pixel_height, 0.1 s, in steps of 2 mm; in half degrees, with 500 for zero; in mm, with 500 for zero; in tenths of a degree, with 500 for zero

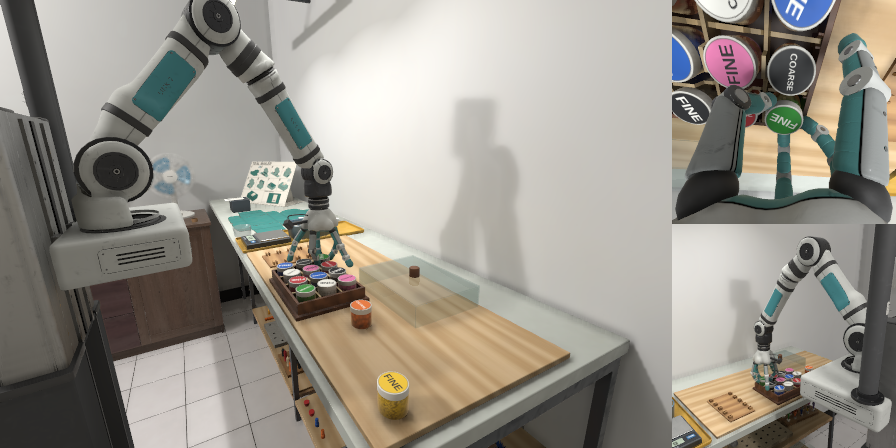R -56 333 895, 0 100 0, 37 0 93, 41, tips 0 -28 147, 89 -29 145, 17 23 146, -17 23 147, -99 -32 140. Base. Camera 1264, -1 25 97, 100 4 0

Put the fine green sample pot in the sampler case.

R320257464500500500485t500511495i500500500m496493497r506489495l500500500
